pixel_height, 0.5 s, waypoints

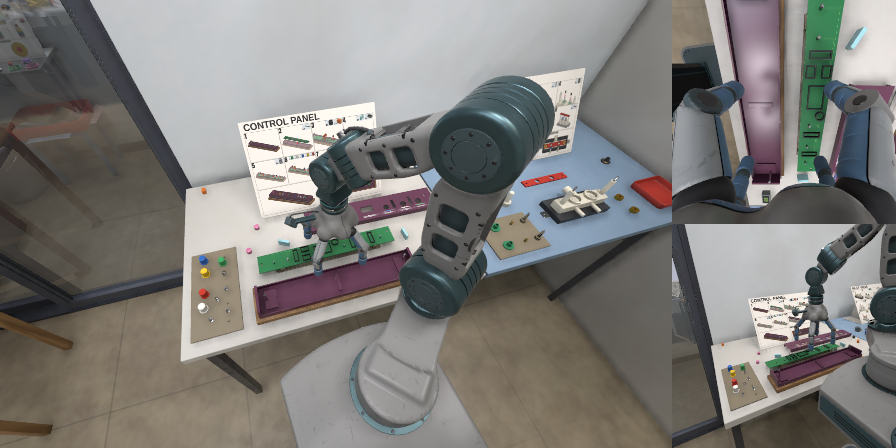R -5 632 415, 0 100 0, 48 0 87, 139, tips 0 -79 158, 79 0 158, 0 79 158, -79 0 158. Base. Head -23 52. Camera 759, 0 79 61, 100 0 0

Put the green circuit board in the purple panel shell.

R327243062500500500473t500515500i486500500m500486500r514500500 E501500
